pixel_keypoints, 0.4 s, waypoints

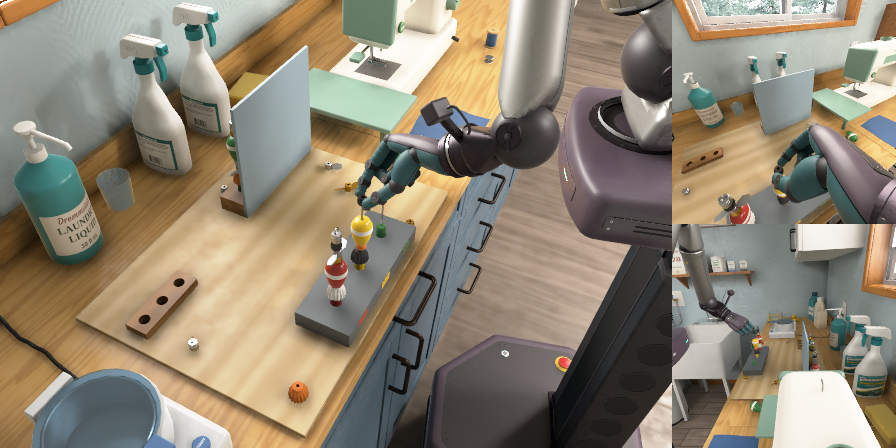R 43 -41 819, -62 68 40, -30 -67 68, 3, tips 15 33 124, 16 58 126, 6 44 67, -10 42 59, -21 41 53. Base. Camera 1608, 0 -72 -70

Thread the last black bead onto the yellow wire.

R585386525531484526527471522t501505498i501493498m500500500r500500500l500499500 B500500500
